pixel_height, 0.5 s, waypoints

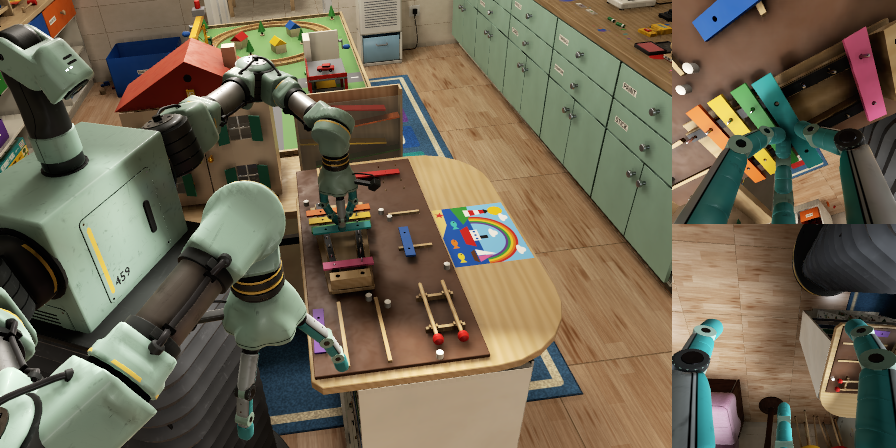R -116 565 466, 0 100 0, 35 0 94, 142, tips 0 -82 147, 71 41 147, -71 41 147. L -47 780 1085, 0 100 0, 11 0 -99, 7, tips 0 22 146, 5 -4 146, -5 -4 146. Base. Camera 863, -4 59 81, 100 7 0

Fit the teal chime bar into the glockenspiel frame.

R276373299500500500500 L340220081500501500507t500479489i476515480m525515479
